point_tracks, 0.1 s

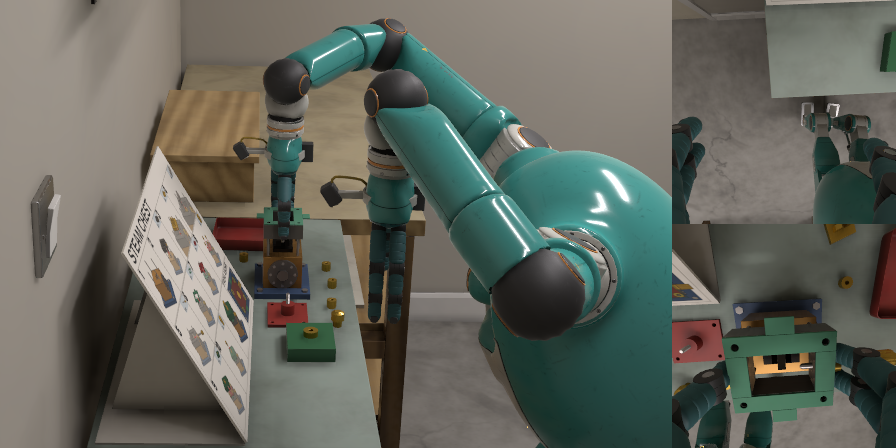R -88 -11 1858, -4 91 41, -6 -41 91, 74, tips 0 -47 146, 12 44 147, -12 44 147. L 60 74 1385, -4 93 37, 4 -37 93, 126, tips 0 75 145, 12 -74 147, -12 -74 147. Camera 792, 4 -93 -36
0: (283.8, 148.6, 1.810)
1: (282.6, 228.2, 1.815)
2: (281.6, 205.4, 1.901)
3: (0.000, -0.047, 0.146)
4: (0.012, 0.044, 0.147)
5: (-0.012, 0.044, 0.147)
10: (389.2, 191.7, 1.341)
11: (383.3, 259.1, 1.453)
12: (383.4, 308.8, 1.317)
13: (0.000, 0.075, 0.145)
14: (0.012, -0.074, 0.147)
15: (-0.012, -0.074, 0.147)

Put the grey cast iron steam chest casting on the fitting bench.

0: (284.0, 142.7, 1.806)
1: (282.6, 220.7, 1.819)
2: (281.8, 201.5, 1.891)
3: (0.000, -0.018, 0.141)
4: (0.012, 0.022, 0.143)
5: (-0.012, 0.023, 0.144)
10: (389.3, 191.9, 1.340)
11: (383.4, 259.3, 1.453)
12: (383.6, 308.9, 1.317)
